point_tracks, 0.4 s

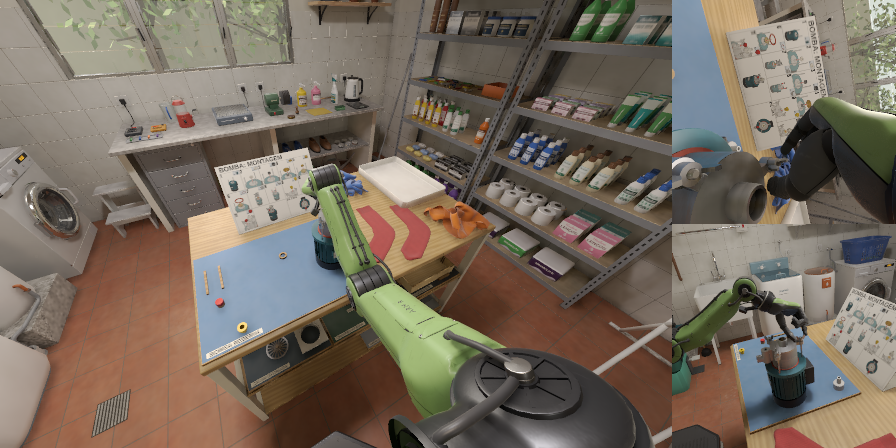R -47 -83 793, 36 30 88, -79 -41 46, 20, tips 15 23 124, 15 71 126, 7 44 74, -10 40 66. Base. Head -27 42. Camera 727, 0 -74 -67
0: (305.0, 183.5, 0.687)
1: (325.9, 201.2, 0.784)
2: (317.2, 197.0, 0.802)
3: (0.015, 0.023, 0.124)
4: (0.015, 0.071, 0.126)
5: (0.007, 0.044, 0.074)
6: (-0.010, 0.040, 0.066)
base: (0.000, 0.000, 0.000)
head: (-0.470, 0.730)

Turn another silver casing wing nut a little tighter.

0: (305.2, 184.9, 0.691)
1: (325.8, 202.3, 0.788)
2: (317.5, 198.3, 0.805)
3: (0.015, 0.026, 0.124)
4: (0.015, 0.068, 0.126)
head: (-0.472, 0.730)
